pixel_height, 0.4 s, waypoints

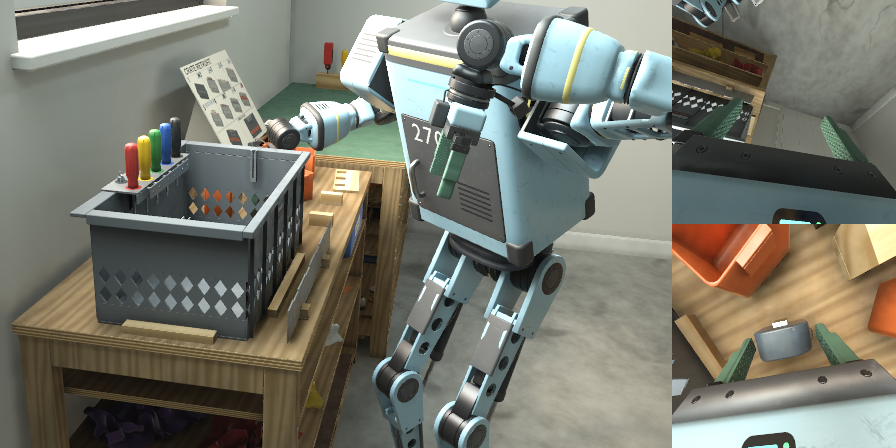R -167 656 1856, -26 96 13, 41 -1 91, 85. L 181 320 1058, -21 98 1, -3 0 -100, 110. Base. Camera 703, 2 36 93, 100 -5 0

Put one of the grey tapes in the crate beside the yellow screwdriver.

R261201046500500500470 L441177383 B500500500
